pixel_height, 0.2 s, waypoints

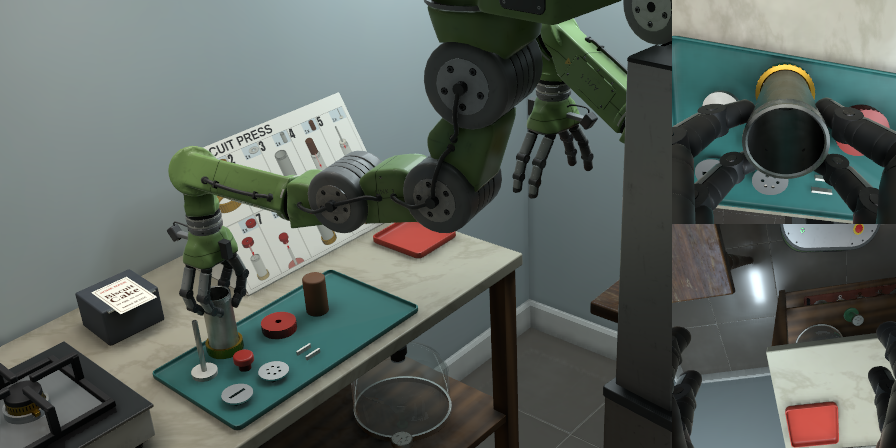R 317 727 1559, 0 100 0, -79 0 -62, 126, tips 18 -74 147, 18 74 147, -18 74 147, -18 -74 147. L -292 845 1412, -1 100 0, 61 0 79, 40, tips 21 28 145, 18 -28 145, -18 -18 144, -18 20 144. Base. Camera 947, -5 45 89, 99 10 0

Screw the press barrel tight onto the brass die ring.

R551174220500500500500 L218302102499501499488t500501500i500499501m500498500r500501500 B500500500
